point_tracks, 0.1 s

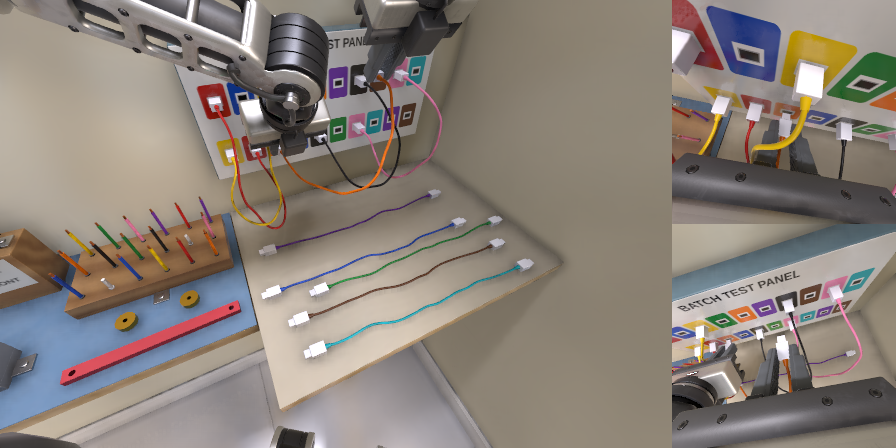R 60 -215 363, -22 14 97, 93 -26 25, 15. L -95 -134 451, -27 9 96, 91 -30 29, 15. Base. Head 9 46. Camera 397, 0 -70 -71
0: (426.5, -20.9, 0.248)
1: (367.0, 70.0, 0.359)
2: (389.2, 67.3, 0.368)
10: (286.1, 110.0, 0.336)
11: (289.5, 143.2, 0.456)
12: (270.0, 147.5, 0.446)
base: (0.000, 0.000, 0.000)
head: (0.153, 0.796)

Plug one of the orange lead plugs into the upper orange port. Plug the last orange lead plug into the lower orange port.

0: (426.7, -20.5, 0.248)
1: (372.0, 69.6, 0.361)
2: (384.8, 68.0, 0.366)
10: (284.0, 106.2, 0.342)
11: (283.8, 140.7, 0.460)
12: (272.7, 143.1, 0.454)
head: (0.151, 0.793)
